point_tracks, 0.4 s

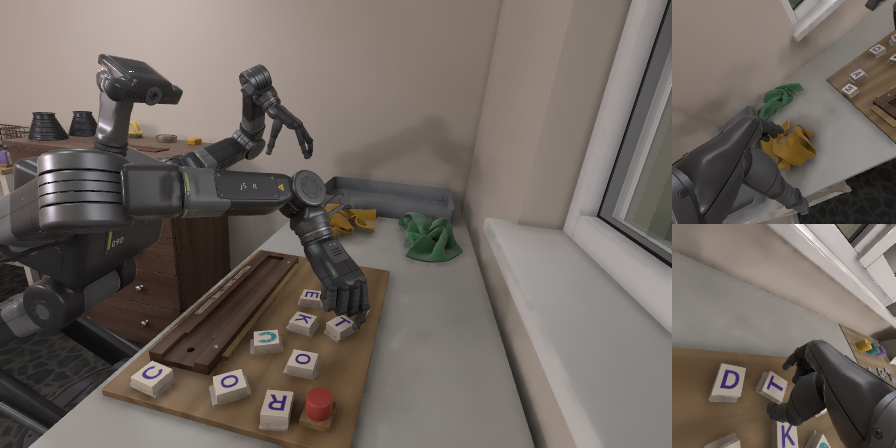R 10 159 624, -6 94 34, 70 28 -65, 36, tips 15 12 124, 15 82 125, 6 43 75, -10 40 66, -21 39 60. L -142 -210 1045, -6 94 34, -98 -12 16, 96, tips 15 12 123, 21 -106 124, 4 -106 125, -13 -107 122, -28 -104 102. Base. Camera 412, 6 -94 -34
0: (345.7, 251.1, 0.583)
1: (329.9, 306.0, 0.642)
2: (352.5, 320.2, 0.606)
3: (0.015, 0.012, 0.124)
4: (0.015, 0.082, 0.125)
5: (0.006, 0.043, 0.075)
6: (-0.010, 0.040, 0.066)
7: (-0.021, 0.039, 0.060)
10: (287.7, 109.5, 1.004)
11: (268.4, 150.2, 1.054)
12: (305.9, 153.8, 1.036)
13: (0.015, 0.012, 0.123)
14: (0.021, -0.106, 0.124)
15: (0.004, -0.106, 0.125)
16: (-0.013, -0.107, 0.122)
17: (-0.028, -0.104, 0.102)
base: (0.000, 0.000, 0.000)

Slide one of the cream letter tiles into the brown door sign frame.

0: (345.6, 262.0, 0.590)
1: (332.8, 317.2, 0.644)
2: (349.1, 327.8, 0.618)
3: (0.015, 0.025, 0.124)
4: (0.016, 0.068, 0.125)
5: (0.007, 0.043, 0.074)
6: (-0.010, 0.041, 0.066)
7: (-0.021, 0.039, 0.059)
10: (287.6, 109.5, 1.004)
11: (268.4, 150.2, 1.054)
12: (305.9, 153.8, 1.036)
